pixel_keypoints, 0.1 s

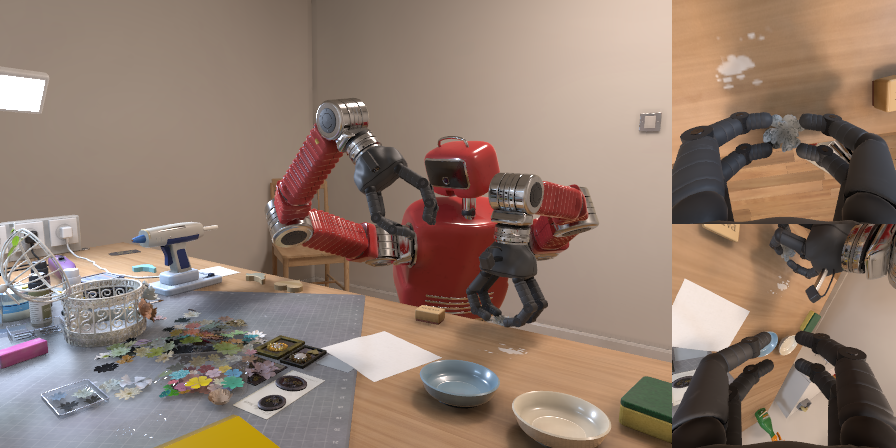R 134 -1 803, 52 80 -31, 78 -59 -21, 26, tips 18 -21 146, 18 20 146, -18 21 146, -18 -21 146. L 301 180 881, -6 99 11, -67 -12 74, 26, tips 18 22 130, 18 -19 131, -18 -20 130, -18 22 130. Camera 331, 0 -99 -16

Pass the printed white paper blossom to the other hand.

R540415500567512500592485499t500500499i500500500m500500500r500500500 L681528501658620491673629504t500499500i500504498m500501500r500497499
